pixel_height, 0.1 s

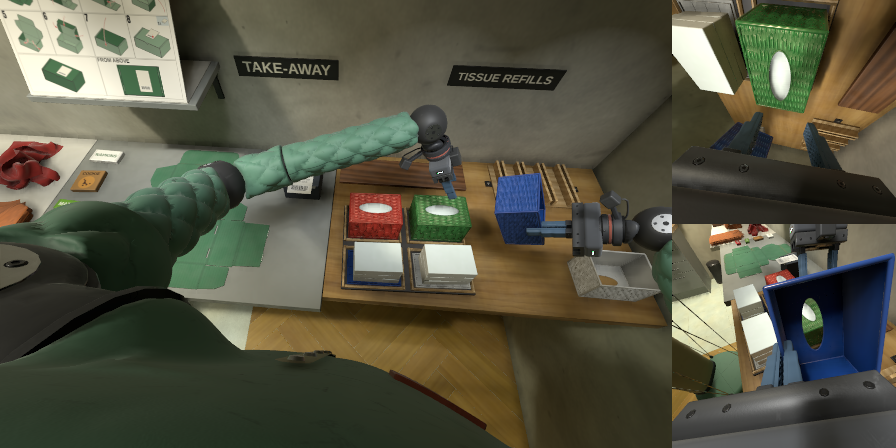R 461 609 364, -79 53 32, 31 -10 94, 2. L 314 642 523, 51 84 -18, 21 8 97, 58. Base. Camera 825, 0 85 53, 100 1 0

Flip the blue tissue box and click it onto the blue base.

R527230225505506518498 L453183200494504481500 B500500500
